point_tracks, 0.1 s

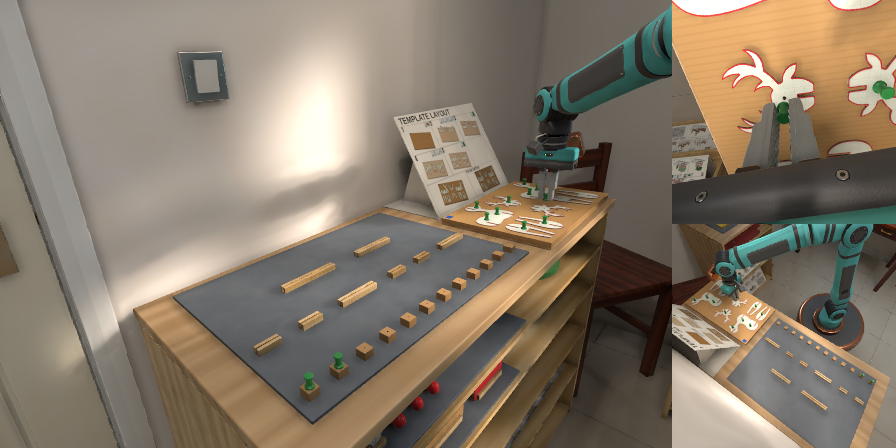R 542 -76 1002, 6 94 35, -75 -18 63, 11. Base. Camera 377, -6 -93 -35
0: (551.0, 146.8, 0.960)
1: (551.7, 194.3, 0.992)
2: (538.6, 192.7, 1.011)
base: (0.000, 0.000, 0.000)

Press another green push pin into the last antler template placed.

0: (551.0, 148.9, 0.962)
1: (549.4, 195.9, 0.998)
2: (540.9, 194.8, 1.011)
